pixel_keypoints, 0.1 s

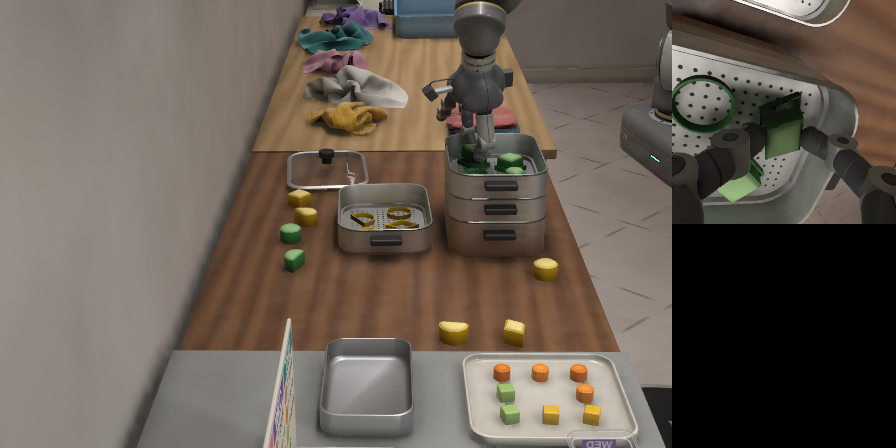R 259 -148 1980, 5 76 65, -23 -62 75, 25, tips 0 -26 176, 30 110 169, 0 23 178, -30 113 167. Base. Camera 788, -2 -92 -39

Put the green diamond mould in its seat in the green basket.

R639305501640392504634378498t500503498i500506495m500496499r500504497
